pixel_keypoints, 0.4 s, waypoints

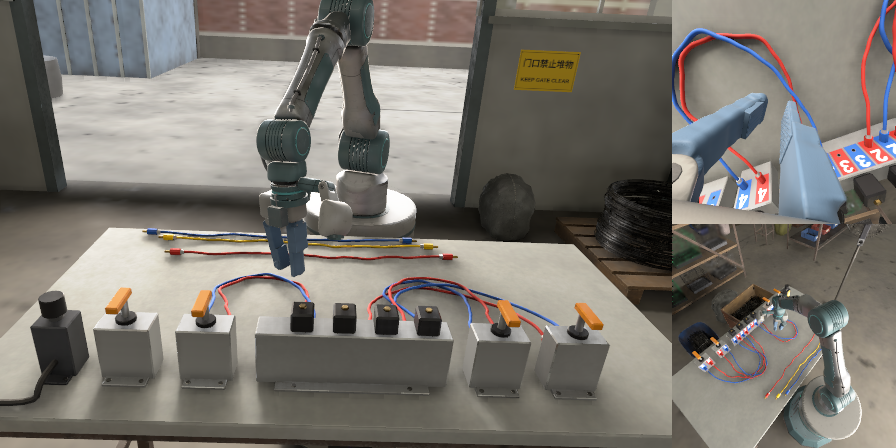R -79 85 978, 6 94 34, 80 16 -57, 22. Base. Camera 1369, 4 -91 -40

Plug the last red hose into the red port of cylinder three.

R439440619439519608446526598 B500500500
